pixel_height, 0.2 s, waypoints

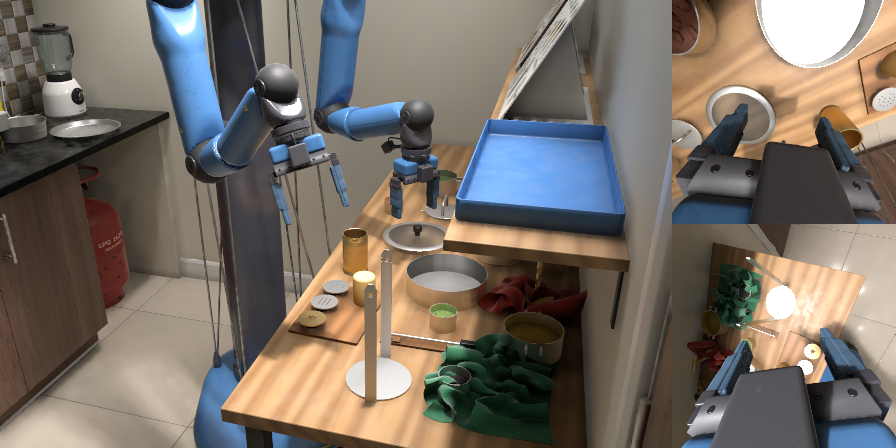R -45 434 1038, 28 91 -32, -96 24 -17, 94. L 172 589 1406, 0 100 0, -85 0 -53, 94. Base. Camera 740, -1 41 91, 100 2 0

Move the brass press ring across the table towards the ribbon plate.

R315208306500500500500 L413207150 B500500499
